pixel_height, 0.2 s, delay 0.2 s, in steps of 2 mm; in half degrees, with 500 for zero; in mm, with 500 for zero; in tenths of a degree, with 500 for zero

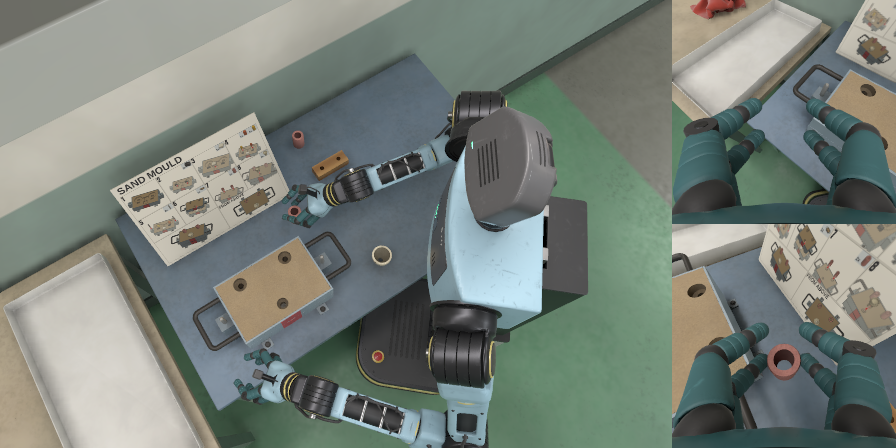R -118 1298 518, -78 63 -4, -6 -1 100, 28, tips 19 -22 131, 19 22 131, -19 24 132, -19 -24 132. L -196 1240 95, -74 62 25, 32 0 95, 42, tips 19 29 131, 19 -29 131, -19 -29 131, -19 29 131. Base. Camera 2324, 0 94 35, 100 0 0

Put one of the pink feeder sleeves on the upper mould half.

R279244516499480500501t500500500i500500500m500491497r500509497 L249372542500500500500i500500500m500500500r500500500 B500500500
